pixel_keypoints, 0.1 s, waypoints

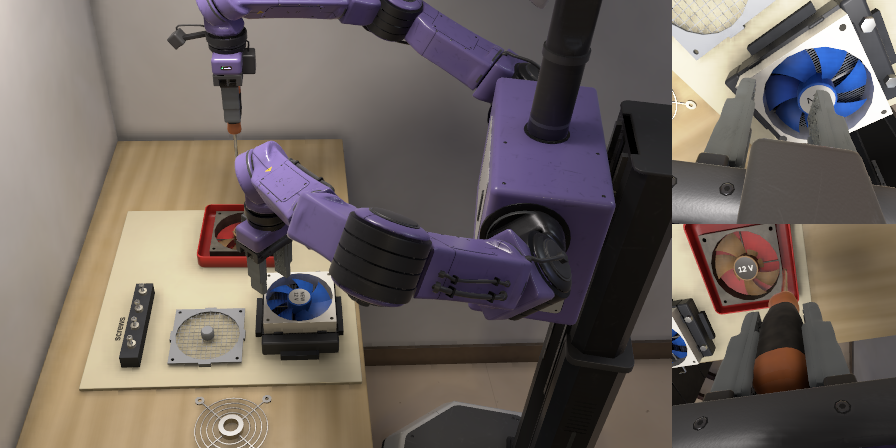R -186 -206 1312, -1 77 63, -5 -63 77, 30. L -107 85 1187, -2 77 64, 66 -47 58, 43. Camera 948, 2 -77 -64

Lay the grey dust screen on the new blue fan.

R390238500395338503397320498 L385501483404573483377600484
